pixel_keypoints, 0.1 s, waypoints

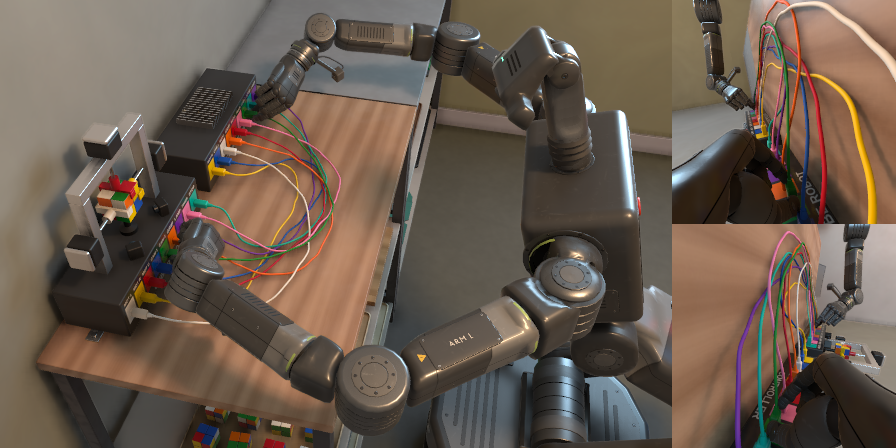R -173 -247 1508, -79 47 38, 8 70 -71, 6, tips 16 31 125, 15 61 126, 6 43 71, -10 41 63, -22 40 57. L -273 53 1205, -68 8 73, -57 57 -59, 5, tips 15 -33 125, 15 -63 126, 6 -43 71, -10 -40 63, -22 -39 57. Base. Camera 930, 0 -71 -70

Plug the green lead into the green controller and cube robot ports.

R463288503421329499422337502t499504498i500497499m500500500r500500500l500500500 L380543497342548502350539499t499496499i501505499m500500501r500500500l501500501 B501500500
